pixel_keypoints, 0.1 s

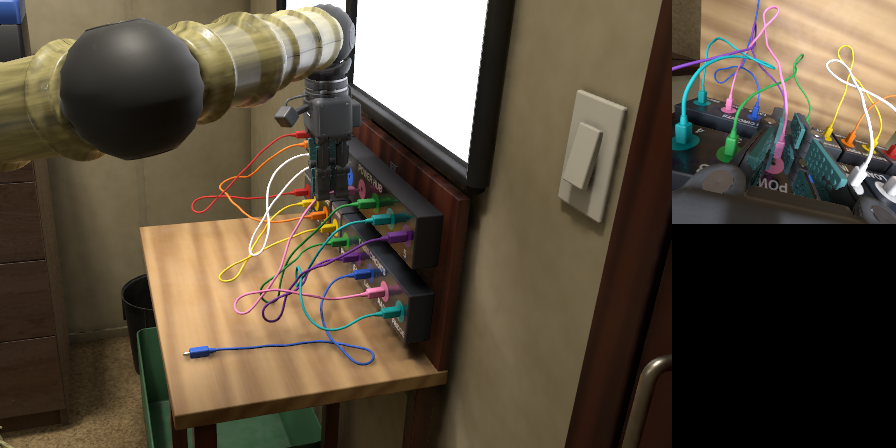R -10 -60 1127, 3 91 42, -31 -39 87, 12. Camera 1366, 4 -91 -41

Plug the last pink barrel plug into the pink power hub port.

R493329501498444506495437497
